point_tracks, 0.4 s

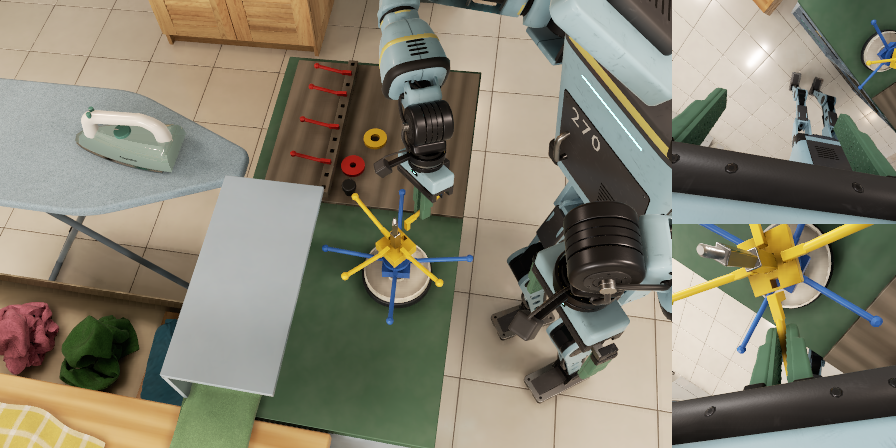R 167 -27 1301, 4 70 71, -52 -60 61, 7. L 277 125 828, 10 49 87, -37 -79 49, 110. Base. Camera 1323, -10 -49 -87
0: (424.7, 161.2, 1.215)
1: (425.6, 212.9, 1.293)
2: (417.2, 204.7, 1.309)
10: (582.0, 284.5, 0.724)
11: (533.7, 280.8, 0.860)
12: (589.9, 372.4, 0.796)
base: (0.000, 0.000, 0.000)

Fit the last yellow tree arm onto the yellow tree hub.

0: (421.4, 170.0, 1.218)
1: (421.4, 220.3, 1.297)
2: (415.0, 214.2, 1.309)
10: (582.3, 283.5, 0.724)
11: (533.8, 280.0, 0.860)
12: (590.0, 371.6, 0.796)
